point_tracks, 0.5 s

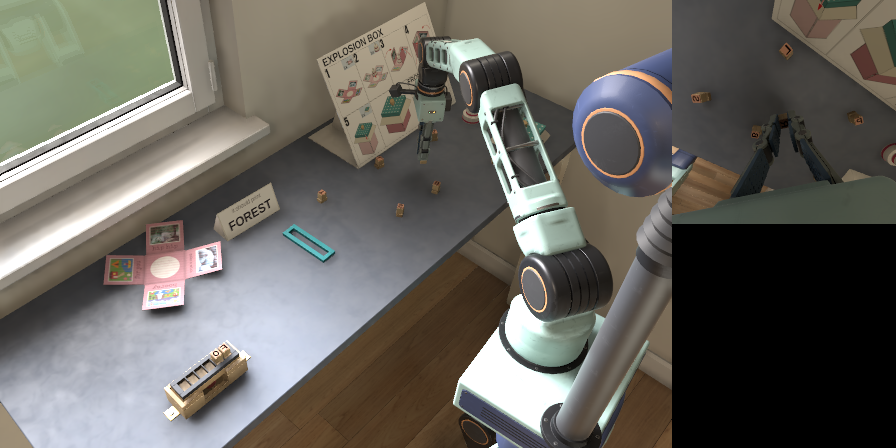R 220 -187 1632, 0 70 72, -5 -72 70, 15. Base. Camera 1108, 0 -70 -71
0: (426.8, 110.2, 1.546)
1: (422.8, 153.6, 1.620)
2: (420.9, 144.9, 1.644)
base: (0.000, 0.000, 0.000)

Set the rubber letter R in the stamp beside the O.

0: (403.8, 113.6, 1.447)
1: (400.9, 157.8, 1.526)
2: (399.0, 152.5, 1.540)
